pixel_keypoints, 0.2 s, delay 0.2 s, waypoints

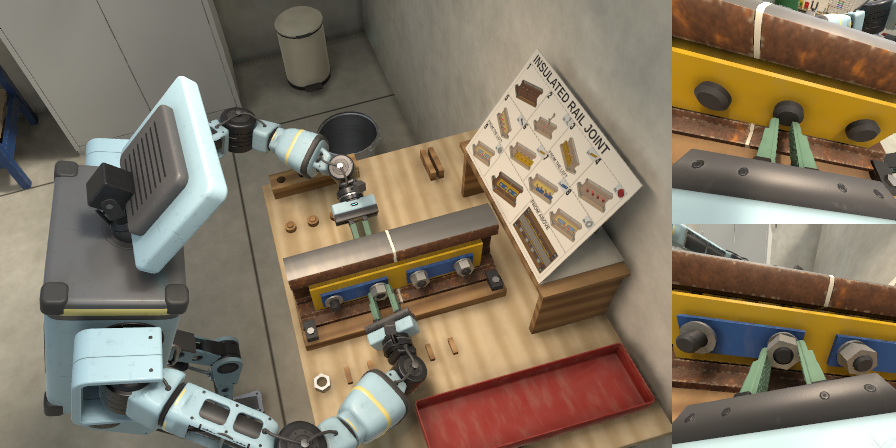R 106 166 1394, -22 -76 61, 86 -45 -25, 36. L 74 56 1483, 27 94 -22, -96 26 -6, 16. Base. Camera 1316, -12 -60 -79

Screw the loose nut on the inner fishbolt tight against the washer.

R557669501533602487551603513 L515469498523538498534533497 B500500500
